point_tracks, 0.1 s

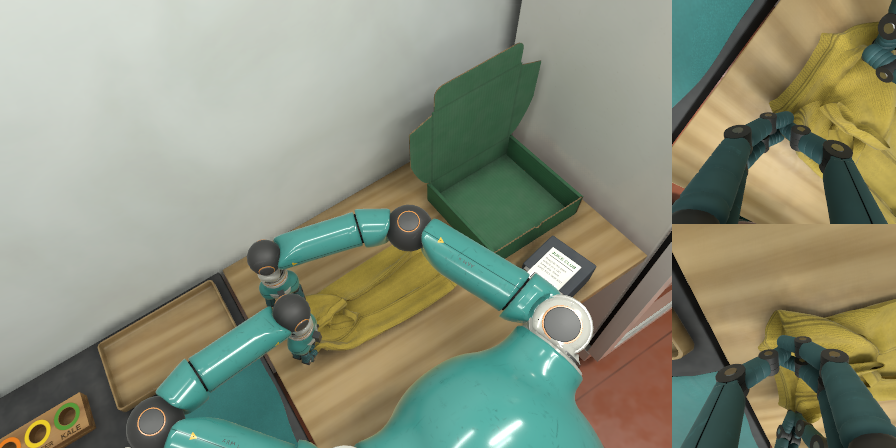R -112 196 1256, 15 55 82, 93 -36 7, 0, tips 0 -1 142, 12 1 145, -12 1 145. L -60 284 1191, 11 49 86, 32 -84 44, 0, tips 0 4 144, 12 2 145, -12 -6 147. Base. Camera 1189, -15 -54 -83
0: (276.9, 281.6, 1.157)
1: (284.9, 305.6, 1.255)
2: (292.6, 302.6, 1.256)
3: (0.000, -0.001, 0.142)
4: (0.012, 0.001, 0.145)
5: (-0.012, 0.001, 0.145)
10: (300.5, 330.5, 1.087)
11: (310.5, 342.8, 1.195)
12: (307.6, 351.1, 1.186)
13: (0.000, 0.004, 0.144)
14: (0.012, 0.002, 0.145)
15: (-0.012, -0.006, 0.147)
base: (0.000, 0.000, 0.000)

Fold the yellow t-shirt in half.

0: (276.4, 282.0, 1.157)
1: (284.4, 305.8, 1.256)
2: (292.2, 303.0, 1.257)
3: (0.000, -0.009, 0.144)
4: (0.012, 0.009, 0.148)
5: (-0.012, 0.008, 0.147)
10: (300.5, 330.5, 1.087)
11: (310.6, 342.8, 1.195)
12: (307.6, 351.1, 1.186)
13: (0.000, -0.022, 0.127)
14: (0.012, 0.019, 0.134)
15: (-0.012, 0.018, 0.133)
